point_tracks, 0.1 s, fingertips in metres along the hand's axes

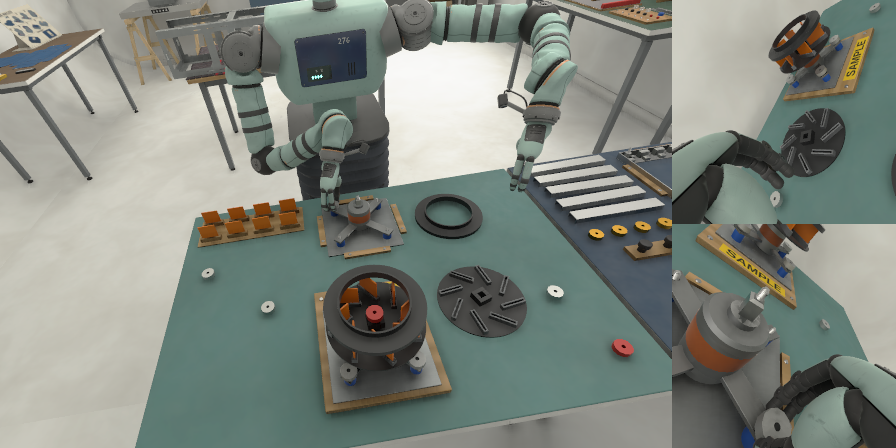R -6 -54 956, 11 73 68, -38 66 -65, 21, tips 13 21 105, 21 54 106, 5 56 105. L 389 -98 749, 10 73 68, 39 -65 65, 48, tips 12 -9 104, 20 -69 105, 5 -69 106. Base. Camera 644, -10 -73 -67
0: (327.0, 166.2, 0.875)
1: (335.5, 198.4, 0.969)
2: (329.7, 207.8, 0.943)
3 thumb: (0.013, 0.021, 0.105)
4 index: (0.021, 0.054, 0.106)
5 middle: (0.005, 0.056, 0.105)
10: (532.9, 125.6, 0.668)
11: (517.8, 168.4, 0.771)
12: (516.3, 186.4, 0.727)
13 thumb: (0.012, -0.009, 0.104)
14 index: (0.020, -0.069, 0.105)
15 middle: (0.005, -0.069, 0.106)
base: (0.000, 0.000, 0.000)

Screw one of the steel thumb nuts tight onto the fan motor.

0: (326.3, 166.0, 0.875)
1: (334.6, 198.2, 0.970)
2: (329.1, 207.7, 0.942)
3 thumb: (0.013, 0.020, 0.105)
4 index: (0.021, 0.055, 0.106)
5 middle: (0.005, 0.057, 0.105)
10: (532.6, 125.5, 0.668)
11: (517.6, 168.3, 0.771)
12: (516.1, 186.4, 0.727)
15 middle: (0.005, -0.070, 0.106)
